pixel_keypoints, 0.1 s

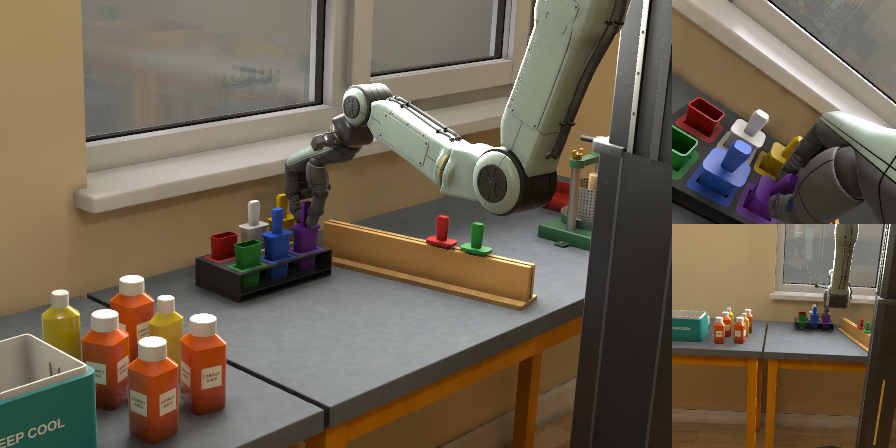R -55 -14 2043, -6 95 31, -65 -27 71, 3, tips 19 41 148, 21 72 150, 8 54 76, -13 52 68. Base. Camera 702, 3 -96 -29

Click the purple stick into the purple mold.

R473382498475482496463474500t501491500i499510500m500497505r500497507 B500500500
